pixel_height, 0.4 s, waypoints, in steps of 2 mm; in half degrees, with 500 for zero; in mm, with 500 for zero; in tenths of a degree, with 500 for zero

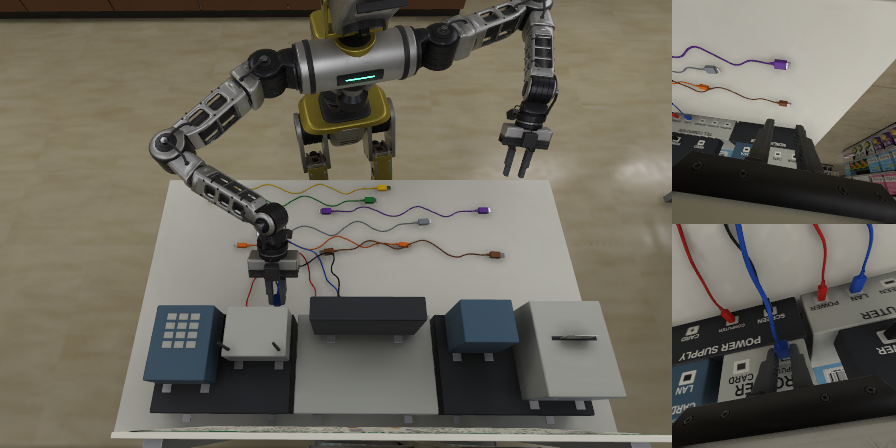R -150 927 257, 0 78 -62, 100 0 -1, 17. L 462 885 585, -9 80 -59, 99 0 -15, 28. Base. Camera 1864, -1 90 44, 100 1 0

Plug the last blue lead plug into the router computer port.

R276297469490500499483 L513171489500500500500 B500500500
